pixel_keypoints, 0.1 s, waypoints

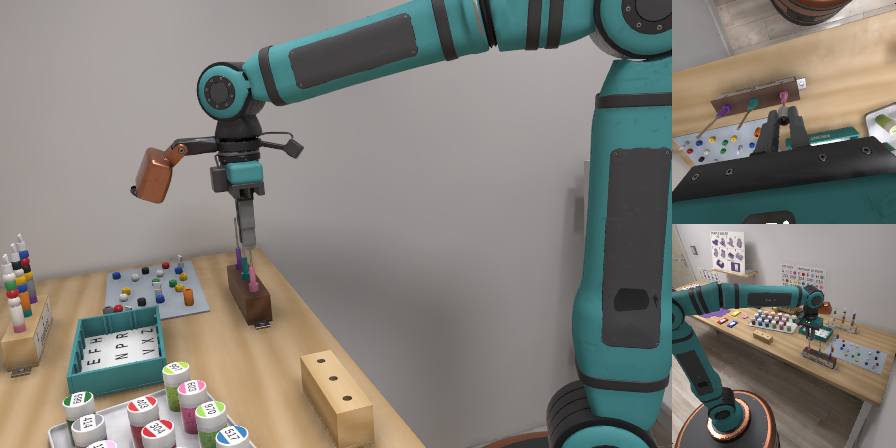R -140 19 915, 6 97 25, 33 22 -92, 15. Base. Camera 379, -6 -97 -25

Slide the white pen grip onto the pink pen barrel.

R405422506410530503414537508 B500499500
